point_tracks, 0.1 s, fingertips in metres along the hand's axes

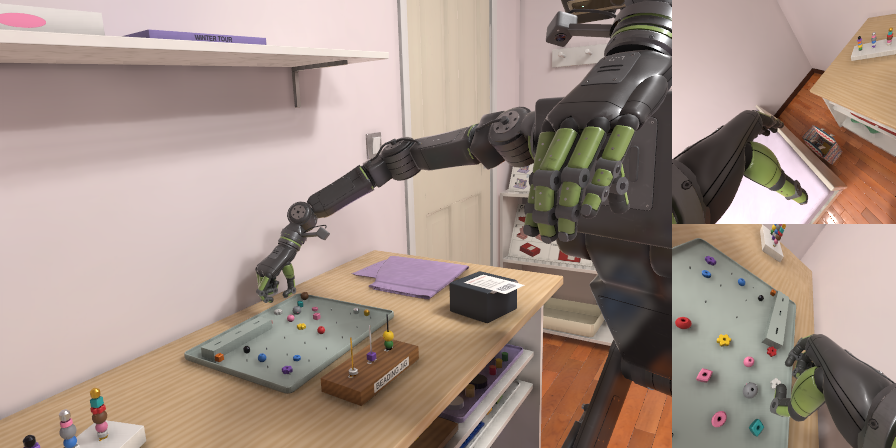R -144 192 1306, 5 98 21, -74 17 -65, 17, tips 17 24 106, 17 70 108, 7 44 74, -10 41 66, -21 39 59. L 219 -11 468, 7 97 22, 84 -18 51, 96, tips 15 12 123, 21 -106 124, 4 -106 125, -13 -107 122, -28 -104 102. Base. Camera 511, -7 -97 -22
0: (273.7, 253.8, 1.281)
1: (283.2, 298.3, 1.318)
2: (271.0, 302.3, 1.294)
3 thumb: (0.017, 0.024, 0.106)
4 index: (0.017, 0.070, 0.108)
5 middle: (0.007, 0.044, 0.074)
6 ring: (-0.010, 0.041, 0.066)
7 little: (-0.021, 0.039, 0.059)
10: (585.0, 71.8, 0.442)
11: (617.6, 200.9, 0.498)
12: (538.4, 222.6, 0.439)
13 thumb: (0.015, 0.012, 0.123)
14 index: (0.021, -0.106, 0.124)
15 middle: (0.004, -0.106, 0.125)
16 ring: (-0.013, -0.107, 0.122)
17 little: (-0.028, -0.104, 0.102)
base: (0.000, 0.000, 0.000)

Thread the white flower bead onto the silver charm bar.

0: (273.0, 256.1, 1.293)
1: (282.4, 300.4, 1.328)
2: (269.8, 304.3, 1.305)
4 index: (0.017, 0.069, 0.107)
5 middle: (0.007, 0.044, 0.073)
10: (585.5, 70.9, 0.442)
11: (617.8, 200.2, 0.498)
12: (538.6, 221.7, 0.439)
